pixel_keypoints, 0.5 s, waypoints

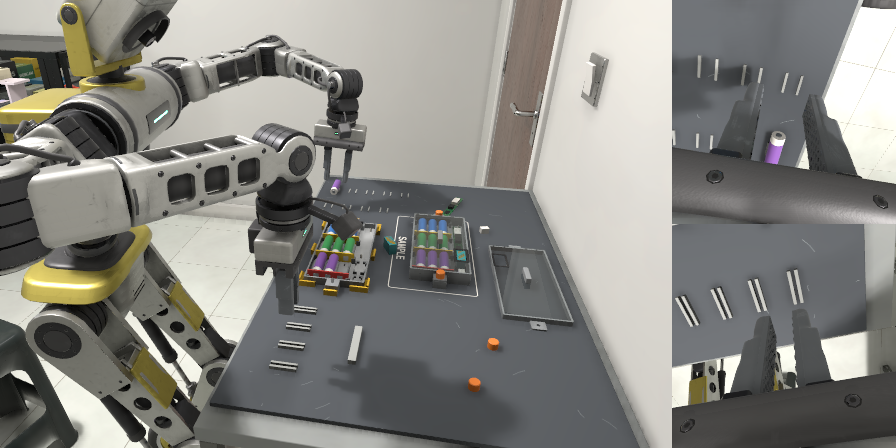R -64 103 668, -1 89 46, -18 45 -88, 15. L 1 -113 1144, -9 88 46, -98 -16 11, 32. Base. Camera 516, 1 -89 -45

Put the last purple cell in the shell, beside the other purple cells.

R449495501455601501449623501 L500345592489413588509416587 B499500500
